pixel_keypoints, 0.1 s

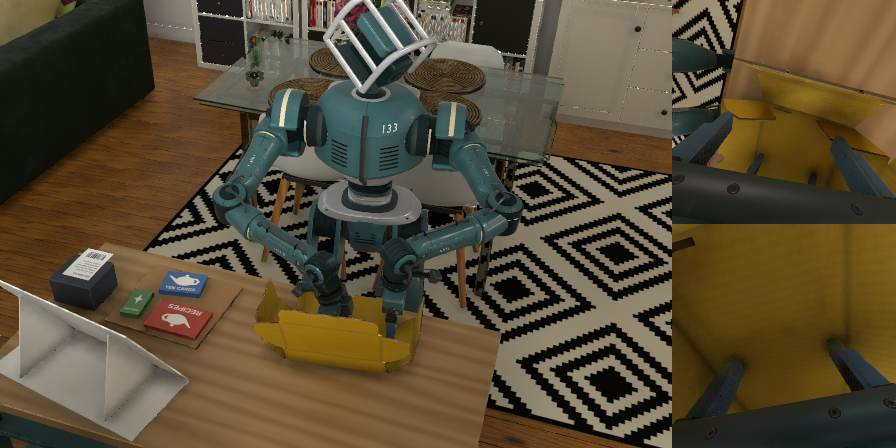R 15 269 1755, 23 82 52, 20 -56 80, 94. L 135 207 1697, 2 67 74, -18 73 -66, 110. Base. Camera 1252, 1 -82 -58

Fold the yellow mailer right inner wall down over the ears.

R494613504501697502510645505 L559585513553669511560598514 B500500500
